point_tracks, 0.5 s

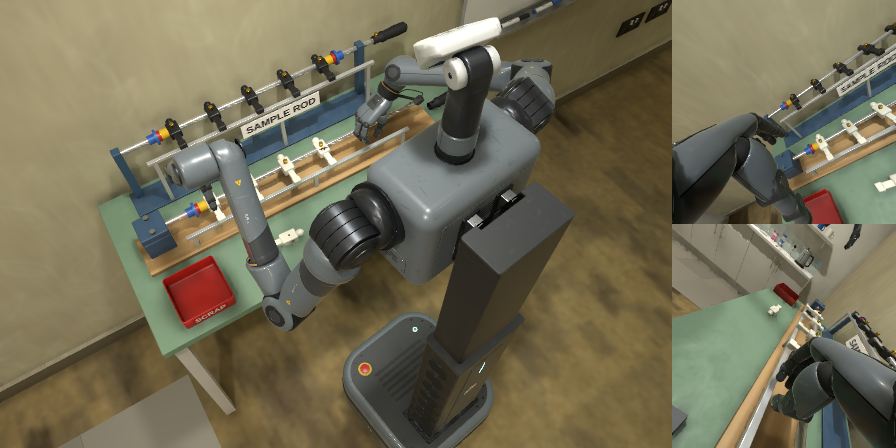R 104 -260 1668, 0 55 83, -85 44 -29, 18, tips 17 30 123, 25 65 124, 6 64 125, -13 40 67. L -308 -81 1269, 4 53 85, 61 65 -44, 96, tips 17 13 122, 29 -106 123, 6 -107 125, -18 -107 121. Base. Camera 1390, -4 -53 -85
0: (372.3, 106.0, 1.568)
1: (375.5, 132.8, 1.674)
2: (364.9, 137.9, 1.663)
3: (0.017, 0.030, 0.123)
4: (0.025, 0.065, 0.124)
5: (0.006, 0.064, 0.125)
6: (-0.013, 0.040, 0.067)
10: (183.9, 153.4, 1.167)
11: (211.6, 203.7, 1.243)
12: (185.5, 171.4, 1.294)
13: (0.017, 0.013, 0.122)
14: (0.029, -0.106, 0.123)
15: (0.006, -0.107, 0.125)
16: (-0.018, -0.107, 0.121)
base: (0.000, 0.000, 0.000)

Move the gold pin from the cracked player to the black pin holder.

0: (330.3, 106.9, 1.549)
1: (335.6, 134.3, 1.654)
2: (324.6, 139.2, 1.643)
3: (0.017, 0.030, 0.124)
5: (0.006, 0.064, 0.124)
10: (183.9, 153.5, 1.167)
11: (211.6, 203.7, 1.243)
12: (185.5, 171.5, 1.294)
